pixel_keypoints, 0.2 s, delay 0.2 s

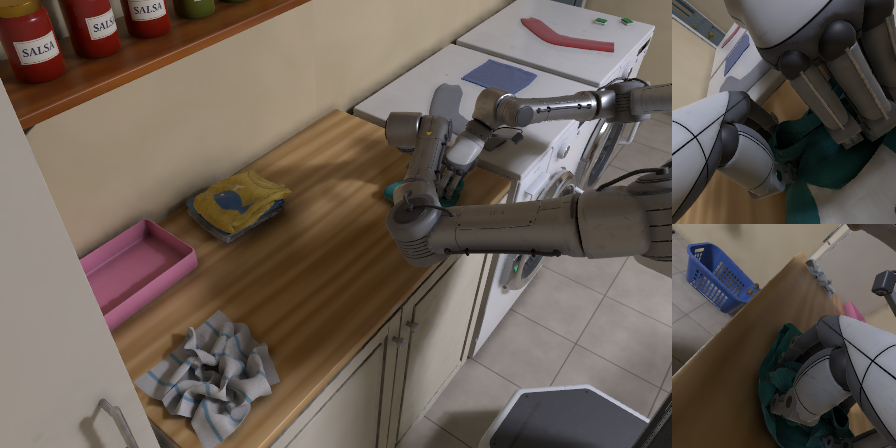R 286 -84 1434, -20 71 68, -63 44 -65, 21, tips 16 32 134, 24 69 134, 7 72 135, -11 73 132. L 205 -127 1483, -13 65 75, -63 53 -57, 12, tips 17 -41 131, 24 -68 134, 6 -70 134, -11 -68 131. Base. Camera 915, 0 -75 -67

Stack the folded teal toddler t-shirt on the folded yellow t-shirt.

R628394501614447498608455501t500507499i500499500m500498500r500494500 L587375500571434498580423501t499502502i500501500m500501500r500502500 B500500500
